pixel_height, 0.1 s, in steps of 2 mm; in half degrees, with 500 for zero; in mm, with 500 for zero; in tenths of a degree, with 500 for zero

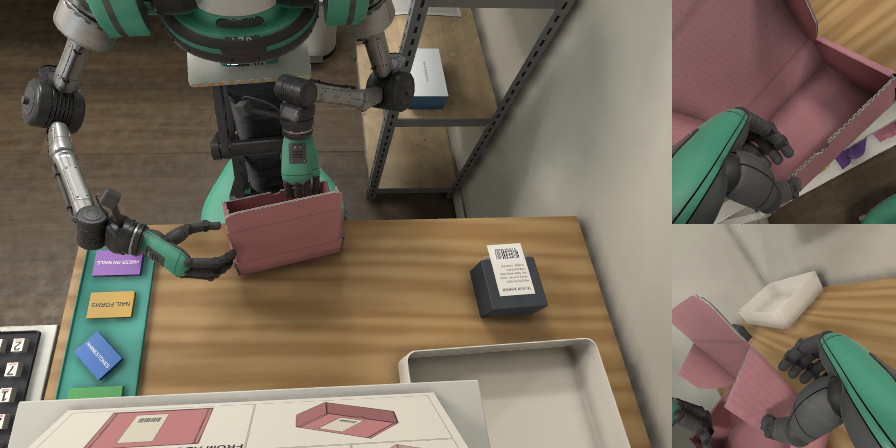R -178 760 321, 80 37 47, 51 -1 -86, 53, tips 15 13 124, 21 81 125, 4 80 125, -13 80 121, -27 82 109. L -51 820 486, 0 99 13, -6 -12 99, 23, tips 15 -28 124, 21 -66 125, 4 -66 125, -12 -66 122, -28 -68 109. Base. Camera 1696, 5 90 43, 100 -5 0

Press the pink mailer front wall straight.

R206240468500500500499t500500500i500500500m500500500r500500500l500500500 L294187425494492499499t500500500i500499500m500500500r500500500l500500500 B500500500
